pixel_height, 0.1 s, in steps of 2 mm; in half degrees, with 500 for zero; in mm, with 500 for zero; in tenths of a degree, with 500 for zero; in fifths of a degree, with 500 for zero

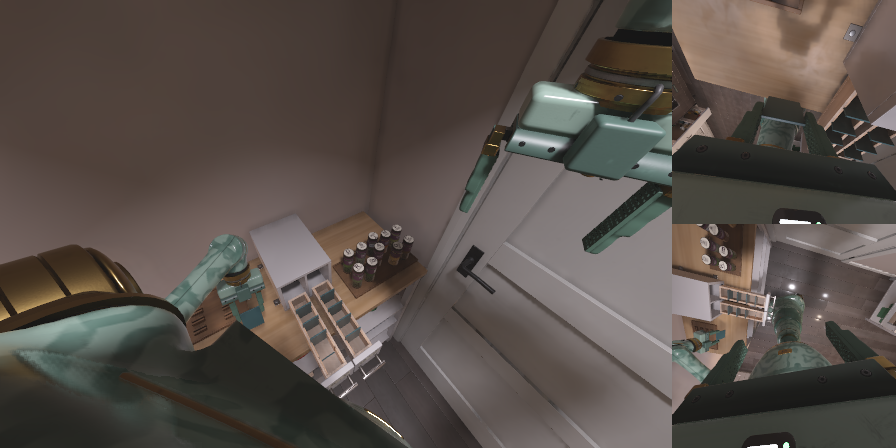R 210 168 180, 0 100 0, 85 0 -52, 110. L -248 635 283, 9 94 -33, 86 10 51, 55. Base. Head 32 45. Camera 1661, 0 70 71, 100 0 0

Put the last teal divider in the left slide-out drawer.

R527217746500500500500 L266316513505501505492 B500500500
